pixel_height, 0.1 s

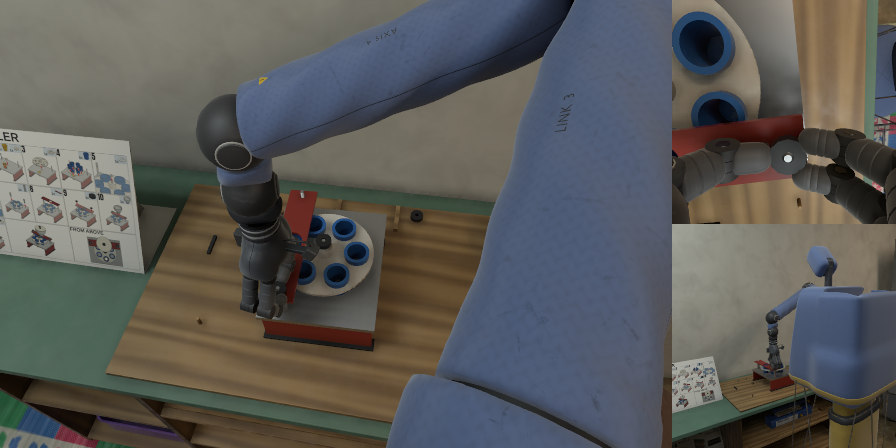R -132 737 424, 1 100 -2, -32 -1 -95, 17, tips 0 -21 158, 15 20 160, -15 18 159. Camera 907, -3 79 61, 100 4 0

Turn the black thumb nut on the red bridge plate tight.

R279290170500548500485t500513493i500489495m500491496
